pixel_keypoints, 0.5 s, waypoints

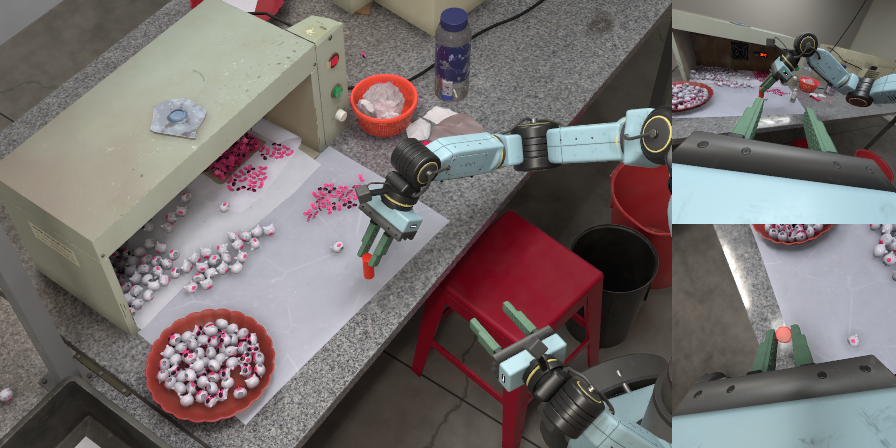R 63 60 1843, -39 82 42, -65 -57 51, 21. L 259 156 1608, -49 -59 64, 87 -40 29, 55. Camera 1610, -7 -63 -78

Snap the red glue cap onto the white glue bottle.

R586472495571563494556549491 L667714569646630566610657568
